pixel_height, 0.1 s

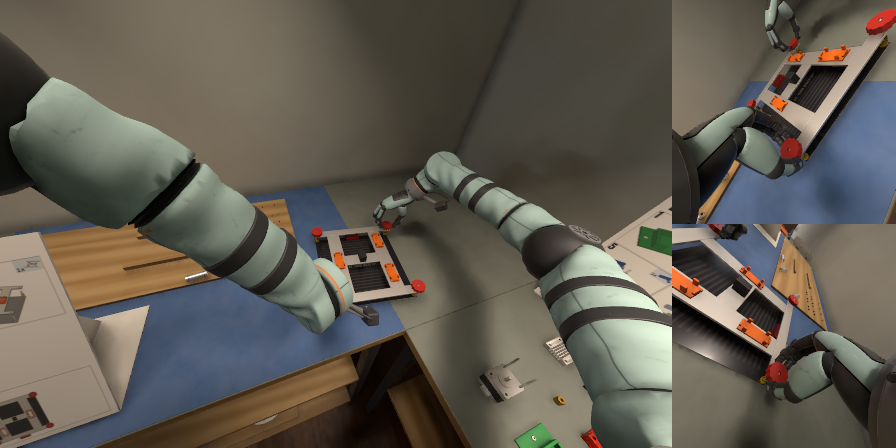R 172 435 494, 0 100 0, -100 0 8, 25, tips 12 22 104, 20 59 105, 5 60 105. L 4 434 250, 0 100 0, -4 0 -100, 26, tips 13 -21 104, 20 -60 105, 5 -59 105. Base. Head -12 30. Camera 482, 3 67 75, 100 -4 0

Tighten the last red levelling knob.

R387223047500542500485t501514496i499492498m500493498 L328297048500541500484t500491498i499506498m500506498
